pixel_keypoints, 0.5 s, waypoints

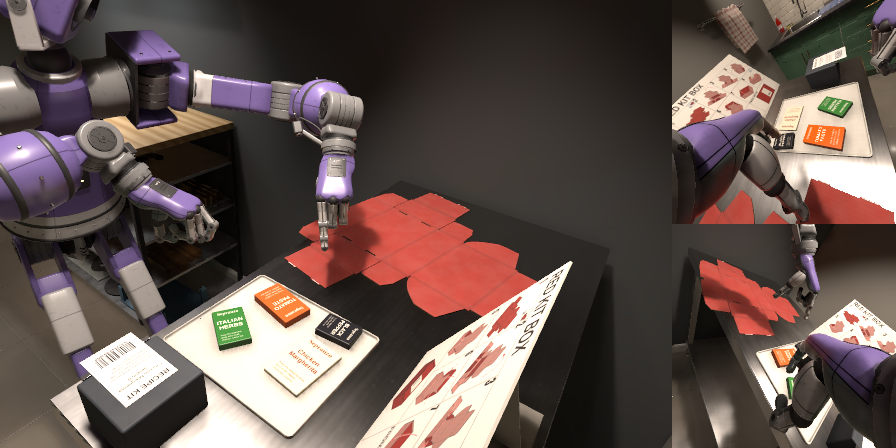R -271 38 793, 3 87 50, 100 0 -6, 22, tips 16 21 106, 17 72 107, 6 44 74, -10 40 66. L -19 8 823, -6 86 50, 1 -50 86, 72, tips 15 12 123, 15 -106 124, 6 -43 74, -10 -40 66. Base. Camera 558, 5 -86 -50

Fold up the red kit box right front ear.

R339441501341529501365529501t501500500i500500500m500500500r500501500 L493418501490488498488523504t500500500i500500500m500500501r500500499 B533581570
